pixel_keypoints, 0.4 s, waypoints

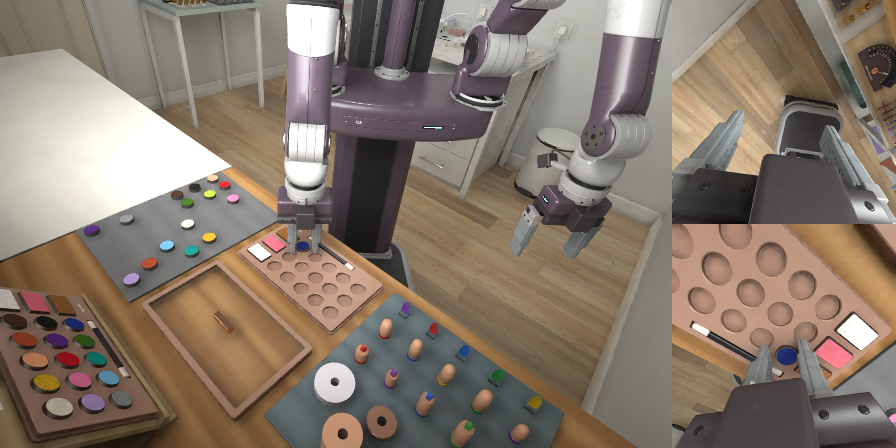R -62 39 716, -8 75 66, -99 -1 -11, 32. L 380 43 672, -8 75 65, -100 -5 -7, 94. Base. Camera 1265, 8 -75 -65

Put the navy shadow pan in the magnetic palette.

R477448498488523498461523498 L739455500676532500735536500 B500500500
